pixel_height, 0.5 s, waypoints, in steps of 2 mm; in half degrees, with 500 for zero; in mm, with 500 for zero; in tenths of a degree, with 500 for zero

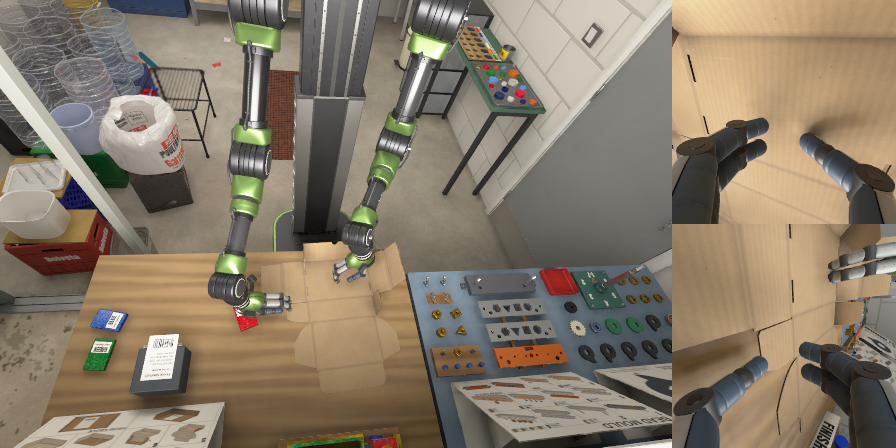R -46 1009 351, 80 59 10, 58 -81 11, 30, tips 0 -24 146, 12 23 147, -12 23 146. L 153 1025 470, -32 93 -17, 94 34 8, 30, tips 0 24 145, 12 -23 147, -12 -24 147. Base. Camera 1853, 10 82 56, 99 -12 0

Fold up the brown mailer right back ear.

R282308421500500500501t500500500i500500500m500500500 L343278407500500501528t500527503i500500500m500500500 B500500500
